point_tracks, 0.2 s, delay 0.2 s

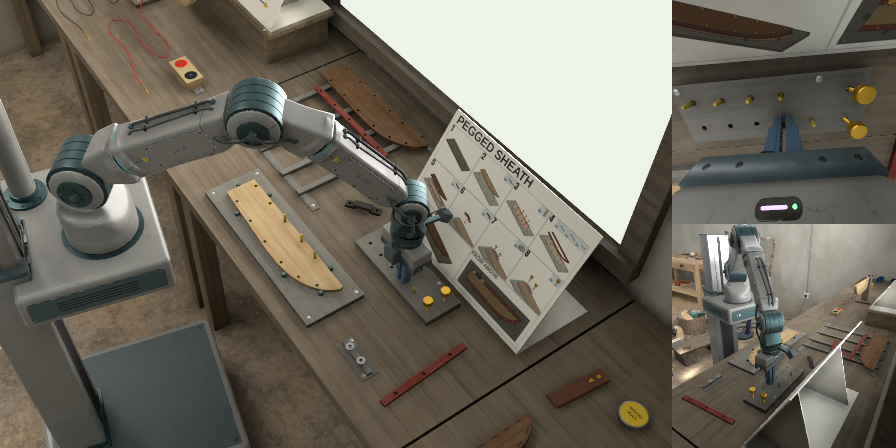R 142 108 1717, 1 66 75, 55 62 -56, 5. Base. Camera 2190, -1 -66 -75
0: (406.0, 237.3, 1.628)
1: (399.3, 270.6, 1.724)
2: (406.3, 278.3, 1.711)
base: (0.000, 0.000, 0.000)

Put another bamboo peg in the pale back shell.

0: (401.3, 224.4, 1.609)
1: (395.4, 259.6, 1.704)
2: (401.1, 265.8, 1.693)
